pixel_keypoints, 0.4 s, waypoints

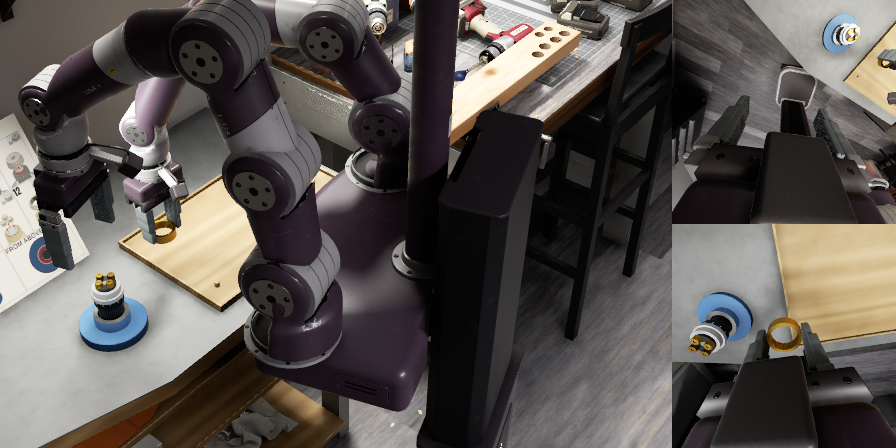R -308 6 1820, 2 76 65, 65 -50 57, 47. L -344 16 1405, 1 77 64, 36 -60 71, 94. Base. Camera 1309, -1 -77 -64

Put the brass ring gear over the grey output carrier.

R265452450263549453289523451 L233411500270479500226555500 B500500500
